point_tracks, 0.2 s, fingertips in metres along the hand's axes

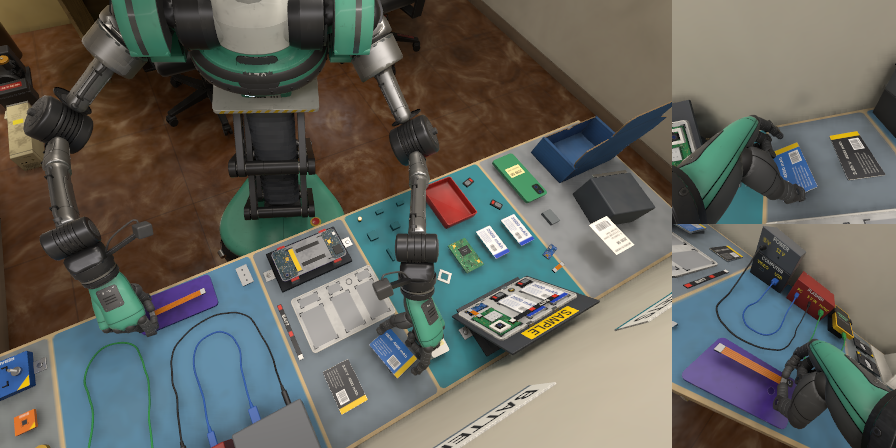R -371 188 705, 3 44 90, 43 80 -41, 2, tips 18 34 106, 19 57 108, 6 45 64, -10 43 57, -22 42 52. L 123 245 678, -37 65 66, -64 -70 34, 55, tips 15 1 125, 15 -95 125, 6 -43 74, -10 -40 66, -21 -39 60. Base. Camera 754, 6 -48 -88
0: (117.8, 300.9, 0.598)
1: (151.4, 310.5, 0.710)
2: (153.7, 320.2, 0.701)
3 thumb: (0.018, 0.034, 0.106)
4 index: (0.019, 0.057, 0.108)
5 middle: (0.006, 0.045, 0.064)
6 ring: (-0.010, 0.043, 0.057)
7 little: (-0.022, 0.042, 0.052)
10: (431.8, 319.6, 0.599)
11: (384.8, 333.0, 0.691)
12: (411.7, 364.5, 0.666)
13 thumb: (0.015, 0.001, 0.125)
14 index: (0.015, -0.095, 0.125)
15 middle: (0.006, -0.043, 0.074)
16 ring: (-0.010, -0.040, 0.066)
17 little: (-0.021, -0.039, 0.060)
base: (0.000, 0.000, 0.000)

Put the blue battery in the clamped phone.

0: (117.8, 301.0, 0.598)
1: (151.5, 310.9, 0.709)
2: (153.6, 319.9, 0.701)
3 thumb: (0.018, 0.039, 0.104)
4 index: (0.019, 0.052, 0.106)
7 little: (-0.021, 0.041, 0.052)
10: (427.3, 321.5, 0.611)
11: (382.0, 334.4, 0.703)
12: (408.5, 365.1, 0.678)
13 thumb: (0.015, 0.002, 0.125)
17 little: (-0.021, -0.039, 0.059)
